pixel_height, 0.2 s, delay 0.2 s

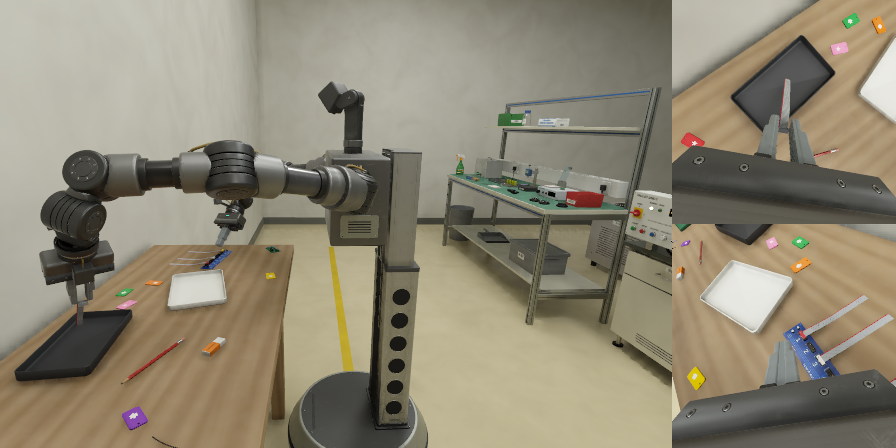R -424 430 1305, -26 70 -67, -89 10 45, 0. L -522 349 700, -30 90 32, 72 0 69, 16. Base. Camera 513, 0 26 97, 100 -2 0

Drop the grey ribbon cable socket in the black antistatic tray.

R218242082500499500500 L080295163500500500484 B500500463
